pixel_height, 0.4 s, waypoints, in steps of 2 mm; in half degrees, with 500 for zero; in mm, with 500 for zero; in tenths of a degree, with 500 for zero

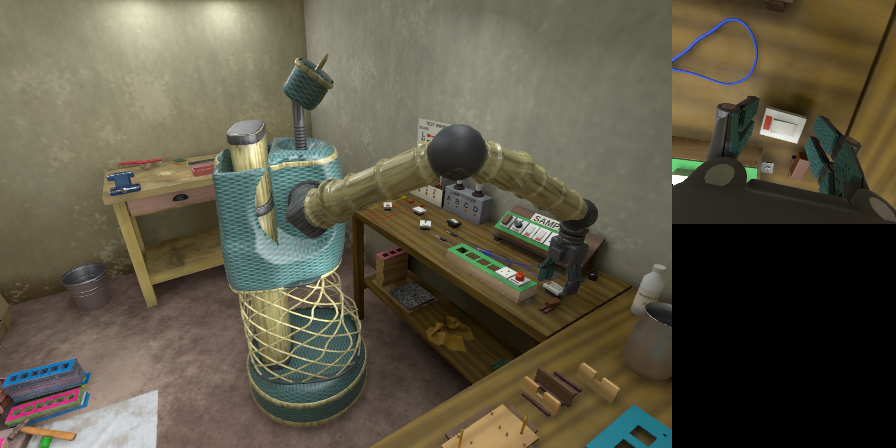R 646 665 891, -1 100 0, 35 1 -94, 72. Base. Camera 1444, -2 44 90, 100 4 0

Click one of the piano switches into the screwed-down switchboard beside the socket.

R556282388500500499466 B500500500
